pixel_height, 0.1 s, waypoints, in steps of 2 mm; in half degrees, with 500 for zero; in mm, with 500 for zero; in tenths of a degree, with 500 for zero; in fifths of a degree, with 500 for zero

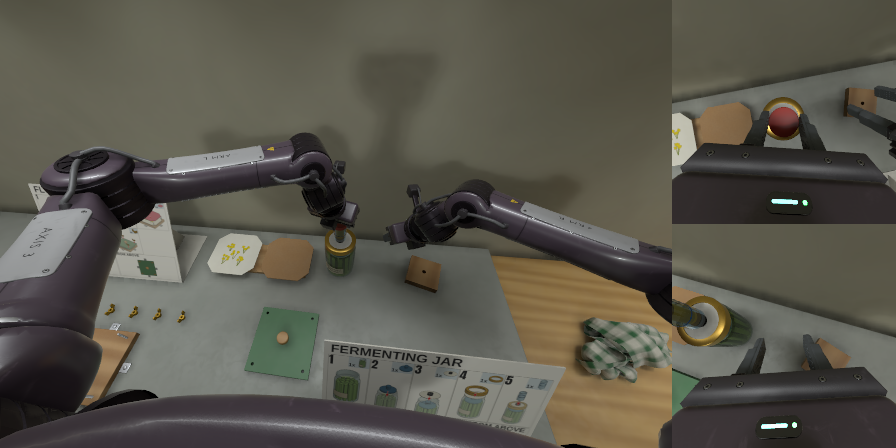R 172 560 418, -14 86 48, 96 0 27, 54. L 10 513 433, 17 90 41, 93 0 -37, 42. Base. Head 6 50. Camera 1593, 0 77 63, 100 0 0

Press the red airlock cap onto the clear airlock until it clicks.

R396234517499500500500 L340220540500499500490 B501500500 E500499
